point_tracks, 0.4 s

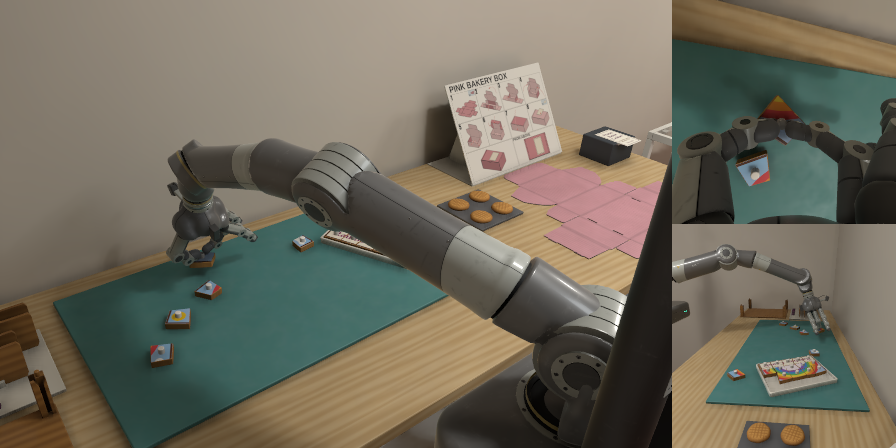R -299 66 1358, -12 63 77, 75 -45 48, 5, tips 0 -17 158, 30 115 164, 0 11 160, -30 115 164. Base. Camera 806, 0 -86 -51
0: (198.6, 218.7, 1.265)
1: (196.5, 255.2, 1.352)
2: (206.2, 249.8, 1.364)
3: (0.000, -0.017, 0.158)
4: (0.030, 0.115, 0.164)
5: (0.000, 0.011, 0.160)
6: (-0.030, 0.115, 0.164)
base: (0.000, 0.000, 0.000)

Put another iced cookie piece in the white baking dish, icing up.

0: (242.3, 199.9, 1.270)
1: (235.2, 237.9, 1.354)
2: (241.8, 233.4, 1.365)
3: (0.000, -0.012, 0.156)
4: (0.030, 0.102, 0.173)
5: (0.000, 0.003, 0.156)
6: (-0.030, 0.103, 0.173)
